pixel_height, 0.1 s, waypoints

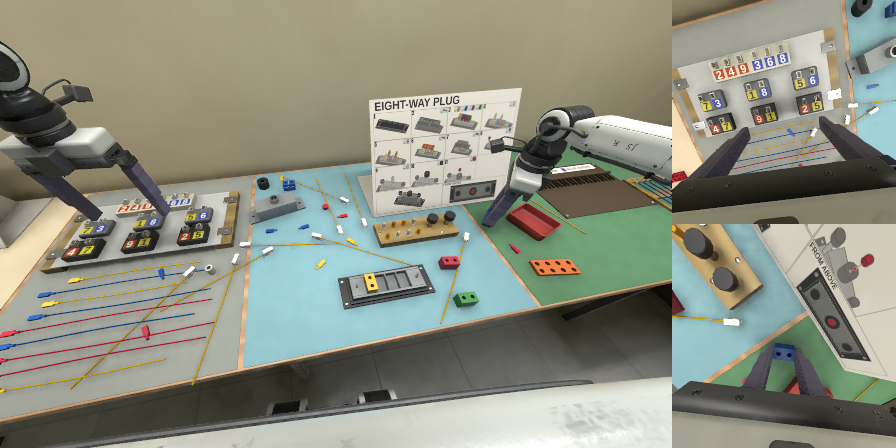R 432 461 417, 0 100 0, 54 0 84, 37. L -432 339 322, 0 100 0, 100 0 10, 128. Base. Head -6 50. Camera 486, 0 76 65, 100 0 0

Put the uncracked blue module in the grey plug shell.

R491214029500500500463 L128210147 B500500500 E500500
